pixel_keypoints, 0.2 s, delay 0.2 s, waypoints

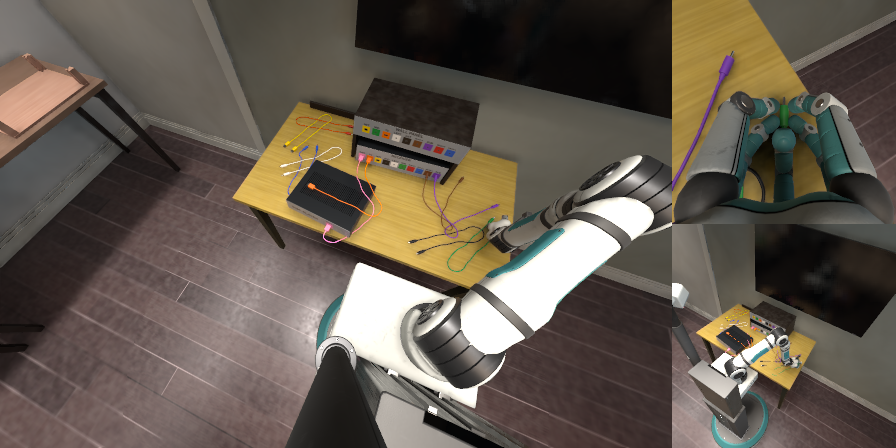R 693 23 938, 57 -12 82, -7 98 19, 22, tips 0 -23 147, 21 -7 147, 8 11 147, 12 -17 93, -13 -4 147. Base. Camera 1637, 0 -42 -91

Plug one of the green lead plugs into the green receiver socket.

R664513501663502503662511499t500500499i500500500m492492493r500500501l511506492 B500500500
